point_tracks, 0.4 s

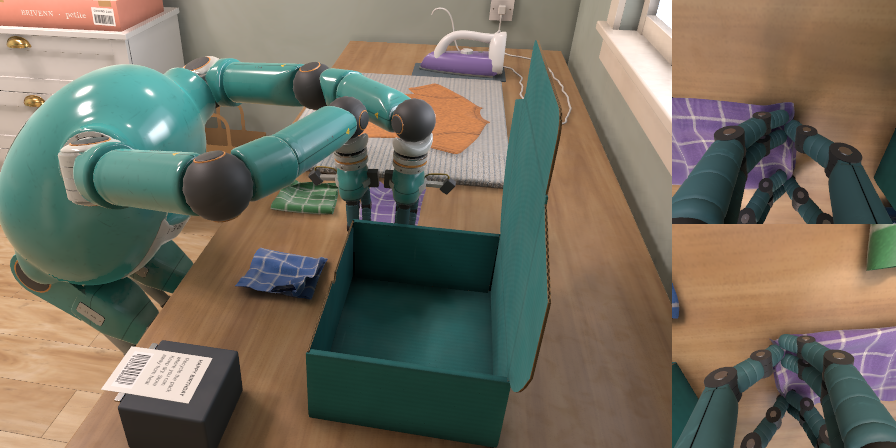R 44 13 1127, 11 82 55, 21 -56 80, 0, tips 0 -9 145, 12 3 146, -12 4 147. L 127 21 1114, -1 83 56, -22 55 -81, 0, tips 0 9 147, 12 -3 147, -12 -4 147. Base. Camera 1382, 0 -85 -53
0: (352.2, 175.5, 1.060)
1: (357.3, 233.0, 1.119)
2: (359.2, 227.0, 1.135)
3: (0.000, -0.009, 0.145)
4: (0.012, 0.003, 0.146)
5: (-0.012, 0.004, 0.147)
10: (407.1, 178.8, 1.046)
11: (401.2, 236.9, 1.106)
12: (402.6, 230.9, 1.122)
13: (0.000, 0.009, 0.147)
14: (0.012, -0.003, 0.147)
15: (-0.012, -0.004, 0.147)
base: (0.000, 0.000, 0.000)

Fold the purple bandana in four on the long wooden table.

0: (352.3, 177.0, 1.062)
1: (357.1, 234.3, 1.121)
2: (358.9, 228.3, 1.137)
3: (0.000, 0.023, 0.125)
4: (0.012, -0.021, 0.132)
5: (-0.012, -0.021, 0.132)
10: (407.6, 181.8, 1.050)
11: (401.4, 239.1, 1.111)
12: (402.8, 233.1, 1.127)
13: (0.000, -0.024, 0.125)
14: (0.012, 0.021, 0.133)
15: (-0.012, 0.020, 0.133)
